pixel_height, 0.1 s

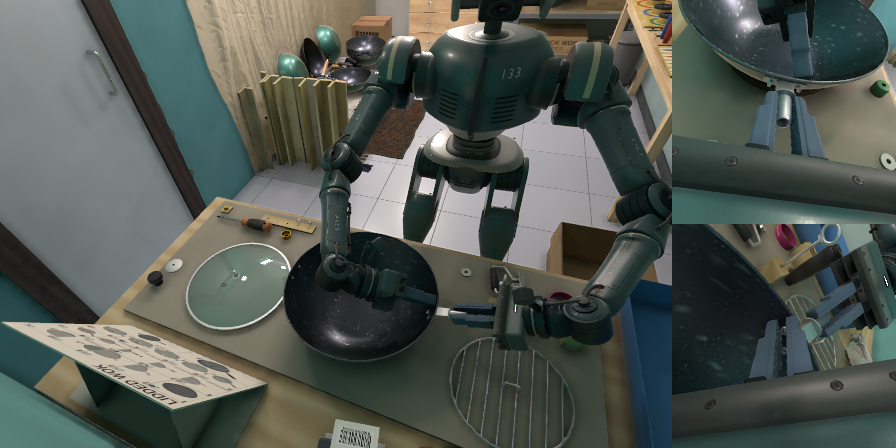R 127 653 427, 91 39 -11, 32 -85 -42, 7. L 180 643 384, -83 43 36, 40 0 92, 14. Base. Camera 748, -7 69 72, 100 10 0

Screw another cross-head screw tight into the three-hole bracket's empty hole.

R428299097500500499515 L459313105500500500486 B500500500
